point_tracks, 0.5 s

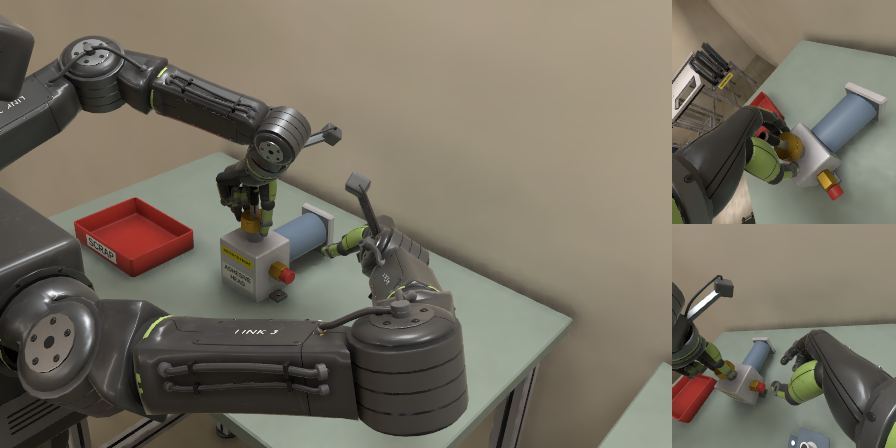R 5 30 1090, -65 19 73, 65 -37 67, 17, tips 15 24 124, 15 69 125, 6 44 74, -10 40 66, -21 39 60. L -136 -7 1210, -6 86 51, 59 44 -68, 45, tips 16 -17 125, 24 -78 126, 6 -76 126, -10 -43 56, -22 -42 51. Base. Camera 755, 5 -86 -51
0: (396.5, 228.5, 1.002)
1: (330.5, 248.0, 1.077)
2: (346.6, 238.4, 1.102)
3: (0.015, 0.024, 0.124)
4: (0.015, 0.069, 0.125)
5: (0.006, 0.044, 0.074)
6: (-0.010, 0.040, 0.066)
7: (-0.021, 0.039, 0.060)
10: (252.5, 152.7, 1.149)
11: (262.6, 227.6, 1.188)
12: (242.3, 210.2, 1.232)
13: (0.016, -0.017, 0.125)
14: (0.024, -0.078, 0.126)
15: (0.006, -0.076, 0.126)
16: (-0.010, -0.043, 0.056)
17: (-0.022, -0.042, 0.051)
base: (0.000, 0.000, 0.000)

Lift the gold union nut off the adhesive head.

0: (396.3, 228.4, 1.002)
1: (330.3, 247.9, 1.077)
2: (346.4, 238.3, 1.102)
3: (0.015, 0.025, 0.124)
5: (0.006, 0.043, 0.074)
10: (252.1, 151.4, 1.150)
11: (239.0, 225.8, 1.187)
12: (264.0, 207.9, 1.240)
13: (0.015, -0.015, 0.125)
14: (0.024, -0.080, 0.126)
15: (0.006, -0.080, 0.126)
16: (-0.010, -0.039, 0.064)
17: (-0.021, -0.039, 0.058)
